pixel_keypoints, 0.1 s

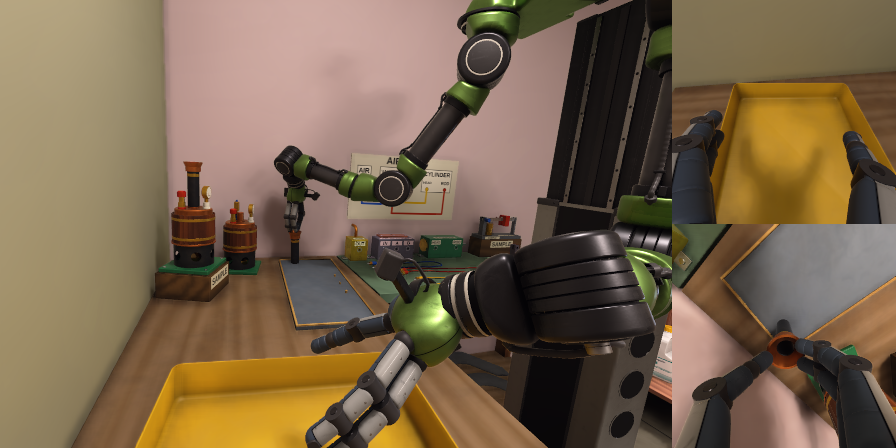R -141 9 1149, -6 98 17, -31 15 -94, 25, tips 0 -21 145, 12 21 147, -12 21 148. L -10 156 325, -85 53 1, -9 -16 98, 126, tips 0 75 145, 12 -74 147, -12 -74 147. Base. Camera 361, 6 -98 -18

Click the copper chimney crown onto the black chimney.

R460456501461505506455509498t500500500i500503502m500502501 L591639501486677501494823501 B500500500
